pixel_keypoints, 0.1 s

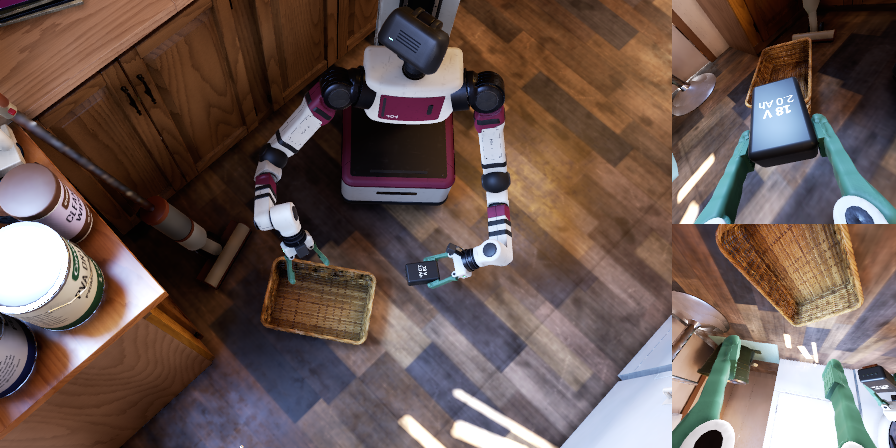R -82 136 1874, 29 76 58, 87 -46 18, 100. L 295 150 1949, -80 32 51, -10 -90 42, 66. Camera 2190, 1 -32 -95

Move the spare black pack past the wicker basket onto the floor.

R453525510443581512480560508 L637550520600552514606586518
